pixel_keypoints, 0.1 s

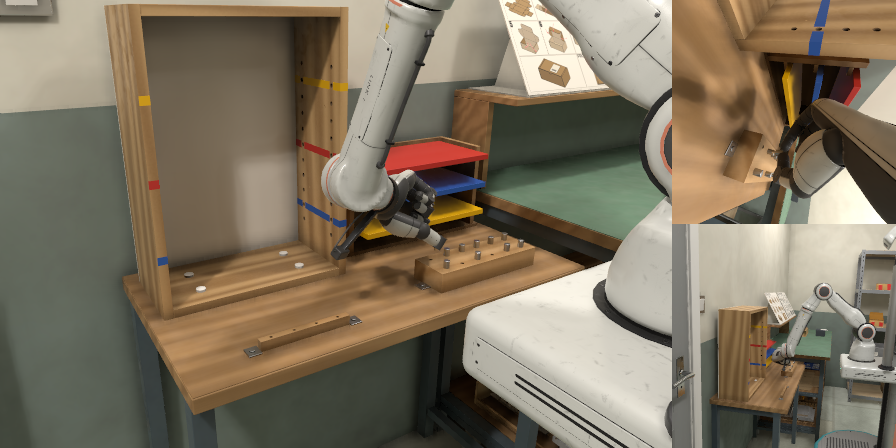R 195 30 1077, 80 48 35, -21 -33 92, 0, tips 24 52 155, 26 78 157, 9 62 96, -14 59 85, -30 57 77. Base. Camera 480, 0 -94 -35

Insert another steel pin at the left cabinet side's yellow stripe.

R552479501602527501598521501t500502499i500497498m500500500r500501499l501500500 B500500500
